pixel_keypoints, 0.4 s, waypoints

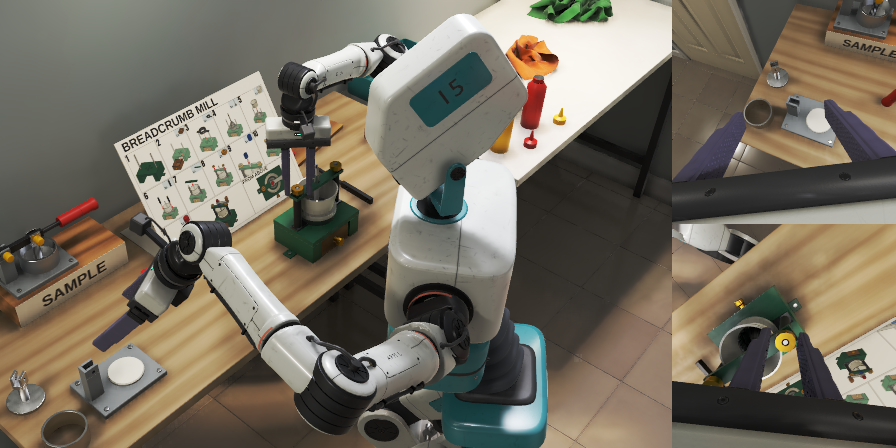R -80 -77 1751, -2 77 64, -99 5 -10, 35. L -355 152 1339, -65 49 59, 22 -62 75, 102. Base. Camera 1231, 2 -77 -64

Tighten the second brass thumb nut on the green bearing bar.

R461376500468436509455456491 L320589500 B500500500
